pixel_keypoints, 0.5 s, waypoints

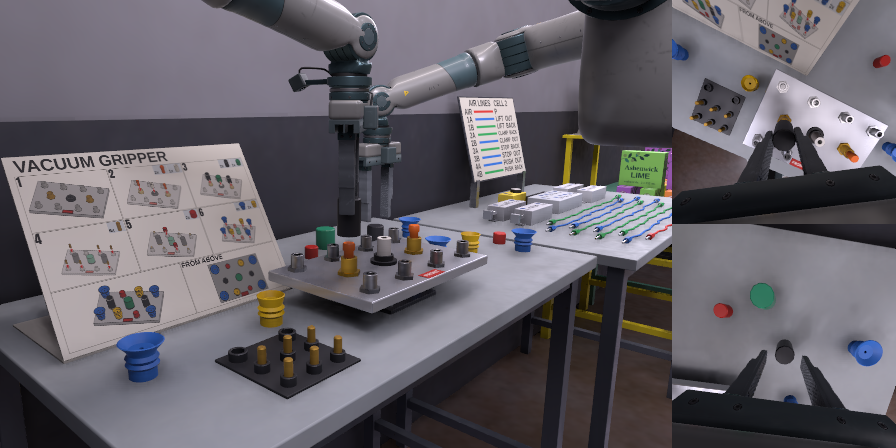R 93 -23 1297, 0 98 21, 68 -16 72, 62. L 21 -32 902, 0 98 21, 14 -21 97, 38. Base. Camera 340, 0 -98 -21

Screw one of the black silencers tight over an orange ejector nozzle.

R539408500 L512367503514473497511482508 B500500500
